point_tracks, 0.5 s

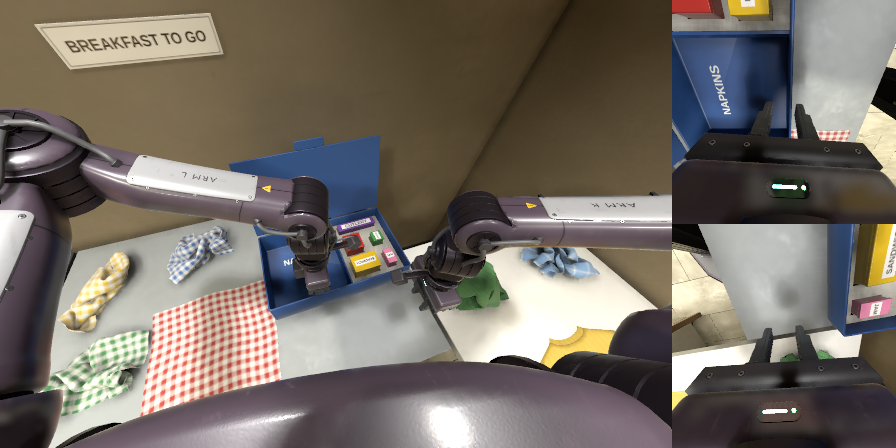R 205 179 546, 1 61 79, -21 -77 60, 32. L -46 146 562, 0 61 79, 22 77 -59, 32. Base. Head -8 52. Camera 669, 0 -61 -79
0: (437.0, 276.1, 0.451)
1: (424.4, 307.8, 0.530)
2: (415.0, 286.9, 0.562)
10: (312.7, 258.1, 0.467)
11: (318.4, 291.4, 0.547)
12: (314.8, 272.2, 0.578)
base: (0.000, 0.000, 0.000)
head: (-0.139, 0.906)

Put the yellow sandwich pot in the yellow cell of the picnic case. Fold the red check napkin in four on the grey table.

0: (413.7, 295.3, 0.433)
1: (404.0, 325.5, 0.512)
2: (396.3, 302.7, 0.544)
10: (272.5, 298.4, 0.427)
11: (284.6, 328.0, 0.507)
12: (283.8, 305.1, 0.538)
